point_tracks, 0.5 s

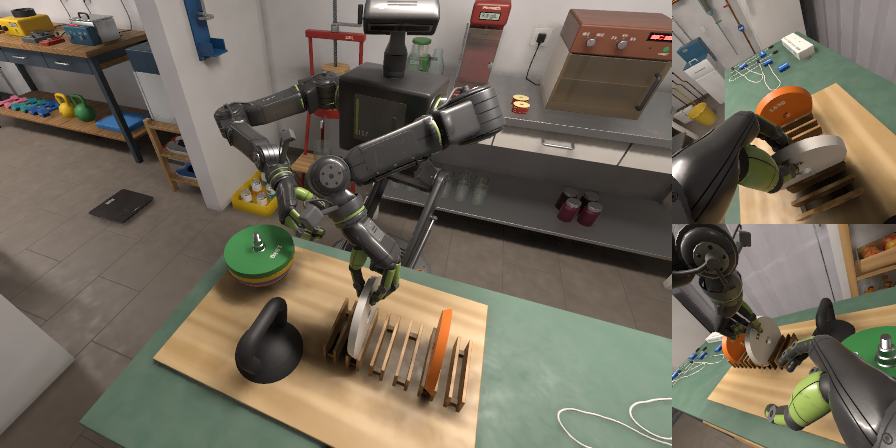R -27 -4 742, 85 53 7, -33 63 -70, 54, tips 15 13 124, 24 82 126, 6 81 125, -10 40 66, -21 39 59. L 61 124 594, -8 88 47, -92 -25 30, 8, tips 18 -34 125, 27 -56 125, 10 -57 125, -10 -40 60, -21 -40 54. Base. Camera 637, -1 -74 -67
0: (277.1, 192.9, 0.733)
1: (328.5, 211.4, 0.768)
2: (316.8, 232.0, 0.716)
3: (0.015, 0.013, 0.124)
4: (0.024, 0.082, 0.126)
5: (0.006, 0.081, 0.125)
6: (-0.010, 0.040, 0.066)
7: (-0.021, 0.039, 0.059)
10: (378.5, 234.5, 0.538)
11: (361.6, 289.4, 0.598)
12: (376.2, 294.2, 0.590)
13: (0.018, -0.034, 0.125)
14: (0.027, -0.056, 0.125)
15: (0.010, -0.057, 0.125)
16: (-0.010, -0.040, 0.060)
17: (-0.021, -0.040, 0.054)
base: (0.000, 0.000, 0.000)

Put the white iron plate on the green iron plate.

0: (277.1, 192.5, 0.733)
1: (328.5, 211.1, 0.768)
2: (316.8, 231.5, 0.716)
3: (0.015, 0.012, 0.124)
10: (387.6, 215.8, 0.573)
11: (373.4, 269.1, 0.636)
12: (383.4, 272.1, 0.630)
13: (0.019, -0.071, 0.106)
14: (0.020, -0.039, 0.117)
15: (0.005, -0.041, 0.116)
16: (-0.010, -0.041, 0.057)
17: (-0.021, -0.041, 0.052)
